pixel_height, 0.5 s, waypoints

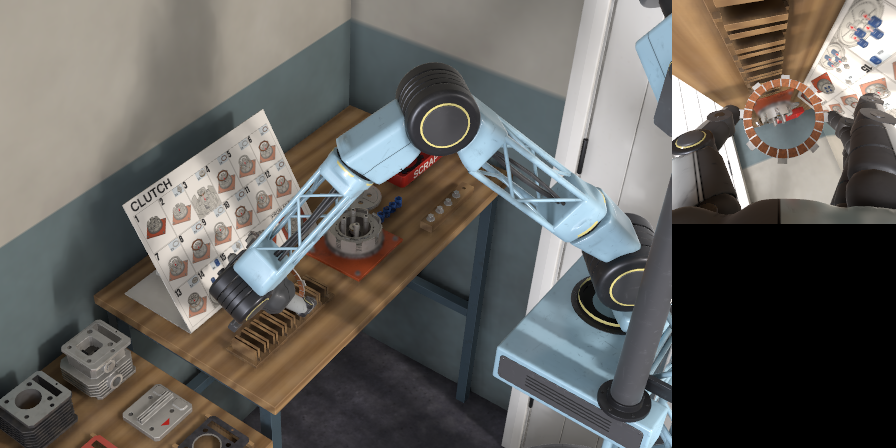R -98 1367 1439, 20 62 76, -77 -38 51, 117, tips 0 -72 176, 30 105 172, 0 69 179, -30 100 173. Base. Camera 1486, 1 65 76, 100 -1 0

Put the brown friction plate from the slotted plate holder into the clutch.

R297252148469457507485t500505501i500506495m500493501r500499500
